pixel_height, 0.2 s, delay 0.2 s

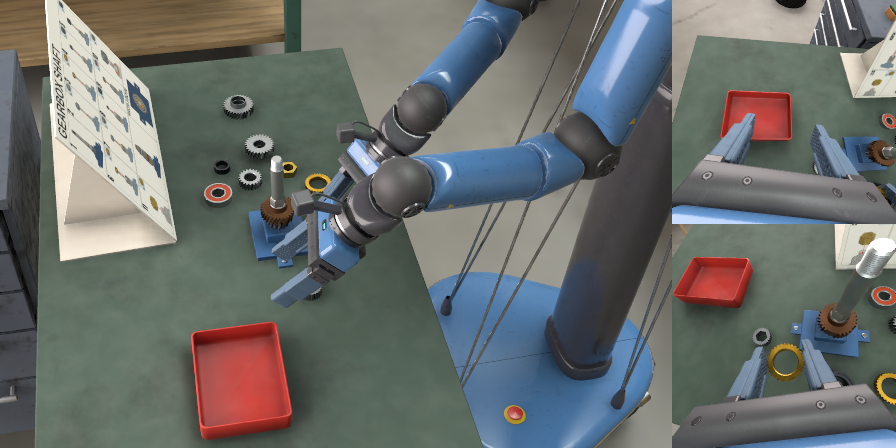R 24 1055 1026, -59 74 -32, -49 0 87, 47. L -45 967 828, -67 74 -3, -3 0 100, 74. Base. Camera 1155, 2 72 69, 100 -3 0

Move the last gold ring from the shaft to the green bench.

R338246031500489499490 L284273188500500500500 B500500500
